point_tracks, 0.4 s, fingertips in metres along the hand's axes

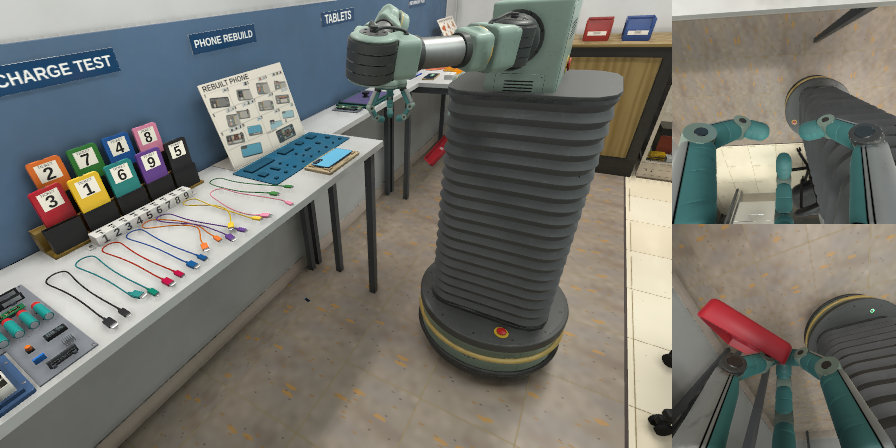R 529 -380 1614, 2 85 53, 19 52 -83, 0, tips 0 -10 146, 5 3 146, -5 3 146. L 154 -295 1031, 8 84 54, 10 -55 83, 36, tips 0 26 133, 23 -13 133, -22 -13 133. Base. Camera 1310, -8 -84 -54
0: (458.4, 110.3, 1.550)
1: (453.1, 136.9, 1.623)
2: (455.1, 138.3, 1.606)
3 thumb: (0.000, -0.010, 0.146)
4 index: (0.005, 0.003, 0.146)
5 middle: (-0.005, 0.003, 0.146)
10: (389.3, 74.3, 0.966)
11: (389.0, 116.0, 1.055)
12: (389.5, 122.2, 1.008)
13 thumb: (0.000, 0.026, 0.133)
14 index: (0.023, -0.013, 0.133)
15 middle: (-0.022, -0.013, 0.133)
base: (0.000, 0.000, 0.000)

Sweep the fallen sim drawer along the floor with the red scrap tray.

0: (464.5, 118.5, 1.557)
1: (459.0, 143.4, 1.641)
2: (465.9, 146.5, 1.606)
3 thumb: (0.000, 0.012, 0.132)
4 index: (-0.021, -0.012, 0.124)
5 middle: (0.023, -0.013, 0.122)
10: (389.3, 74.3, 0.966)
11: (389.0, 116.0, 1.054)
12: (389.5, 122.2, 1.007)
13 thumb: (0.000, 0.027, 0.133)
14 index: (0.023, -0.014, 0.133)
